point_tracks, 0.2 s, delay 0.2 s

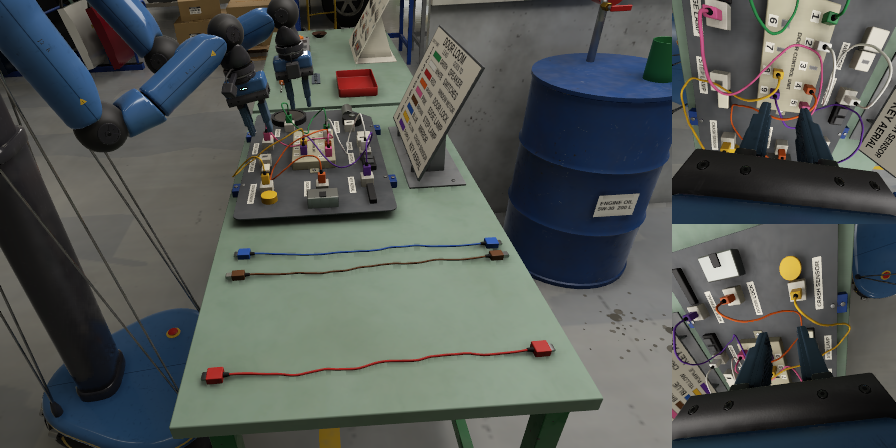R -179 -229 1134, 24 78 58, -97 22 10, 32. L -94 -322 1260, 14 81 57, 99 -15 -4, 32. Base. Camera 634, -4 -82 -56
0: (241.9, 78.5, 1.065)
1: (270.1, 124.1, 1.132)
2: (249.3, 129.3, 1.137)
10: (290.6, 55.5, 1.191)
11: (309.3, 99.7, 1.259)
12: (289.9, 102.9, 1.261)
base: (0.000, 0.000, 0.000)

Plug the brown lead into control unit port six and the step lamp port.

0: (241.7, 78.5, 1.064)
1: (269.9, 124.0, 1.132)
2: (249.0, 129.3, 1.137)
10: (290.4, 55.5, 1.191)
11: (309.1, 99.7, 1.259)
12: (289.8, 102.8, 1.261)
base: (0.015, -0.017, 0.004)
